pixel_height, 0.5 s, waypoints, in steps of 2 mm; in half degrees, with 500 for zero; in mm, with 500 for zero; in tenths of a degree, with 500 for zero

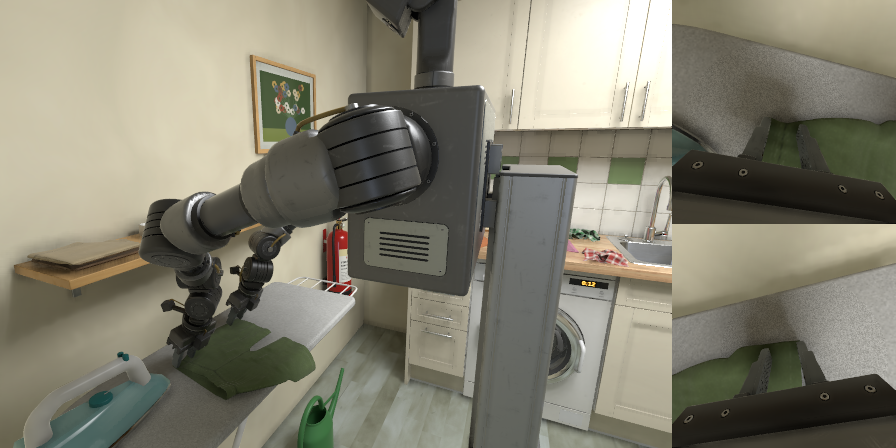R -328 553 1040, -45 87 22, 44 0 90, 36. L -405 554 829, -41 89 20, 45 0 89, 37. Base. Camera 1451, 0 23 97, 100 1 0

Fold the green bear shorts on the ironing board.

R234317449 L183356449500499500497 B500500500
